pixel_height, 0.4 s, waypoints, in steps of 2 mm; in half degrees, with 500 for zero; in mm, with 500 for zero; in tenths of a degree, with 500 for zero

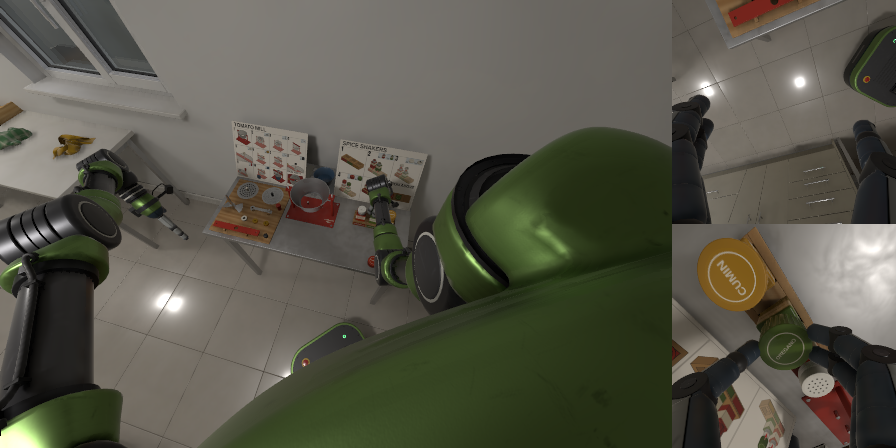R 197 886 596, -5 100 -4, -67 -6 -74, 41, tips 0 -29 145, 12 29 146, -12 29 146. L -562 661 389, -2 100 3, 77 4 -63, 126, tips 0 75 145, 12 -74 147, -12 -74 147. Base. Camera 1802, 0 86 51, 100 0 0

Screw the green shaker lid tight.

R376209458499607498485t500514496i500489497m500489497 L171223570 B500500500
